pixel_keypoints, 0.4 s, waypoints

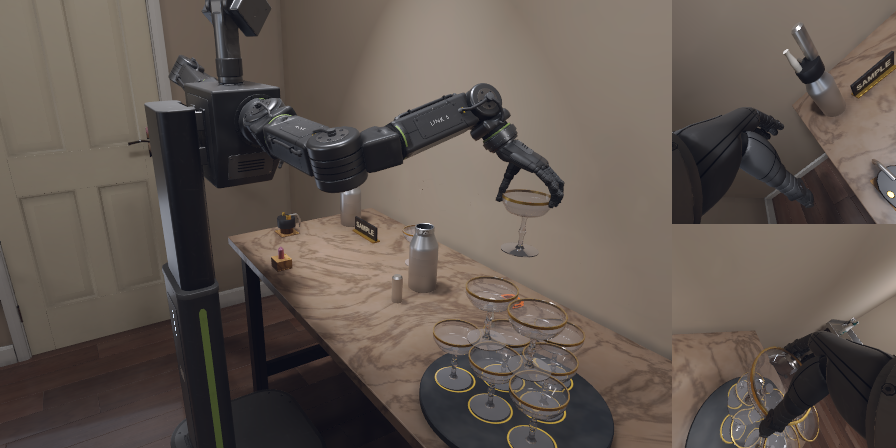R 369 -49 950, 8 94 33, 88 9 -46, 81, tips 6 -12 102, 20 90 104, 3 87 103, -13 82 101, -24 97 79. L -163 -223 1847, 2 94 35, -87 18 -45, 81, tips 13 10 103, 18 -89 104, 3 -90 105, -11 -90 102, -24 -88 86. Base. Camera 675, -2 -94 -35

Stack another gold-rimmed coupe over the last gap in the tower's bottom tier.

R724401397693496409749508387t500520504i500495502m499493501r501492501l501500500 L454362500443412500468407500 B500500500
